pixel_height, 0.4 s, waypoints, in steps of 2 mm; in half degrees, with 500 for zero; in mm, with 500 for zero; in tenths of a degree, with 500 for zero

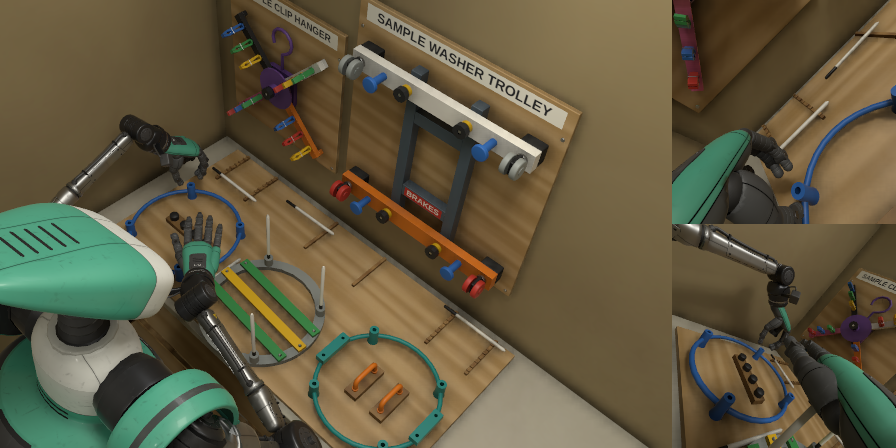R -233 1254 985, -4 88 47, -9 -47 88, 30, tips 55 104 75, 27 143 97, 4 153 102, -18 144 98, -40 122 85. L -295 1302 1303, 0 100 0, -81 0 -59, 36, tips 15 -21 125, 23 -72 125, 7 -72 125, -10 -40 66, -22 -39 60. Base. Camera 2204, 4 75 67, 100 -6 0

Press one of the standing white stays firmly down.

R196268468500500500499i500500500m500500500r500500500 L189176451500500500501t500500500i500500500m500500500r500500500l500500500 B500500500
